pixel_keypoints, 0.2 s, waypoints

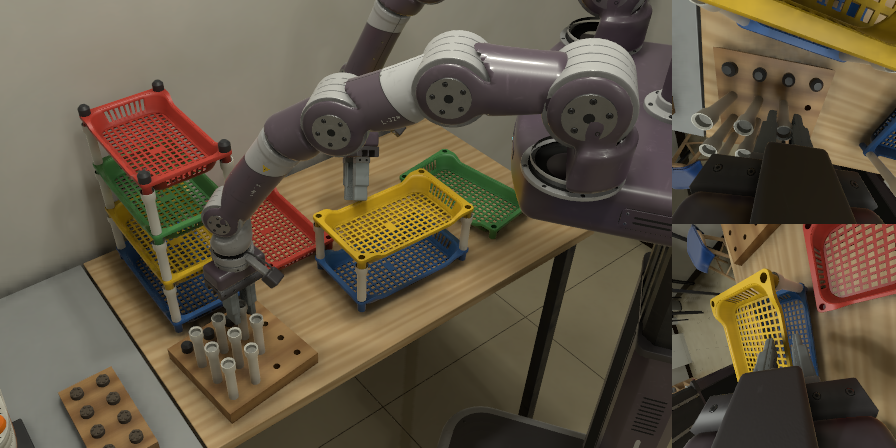R 39 -58 1461, -1 100 6, -46 -6 88, 25. L -166 151 1293, 2 76 65, 75 -44 50, 22. Base. Camera 1037, -2 -77 -64

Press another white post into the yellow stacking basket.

R527339507526431510518429507 L399553501410624497401632505 B500500500
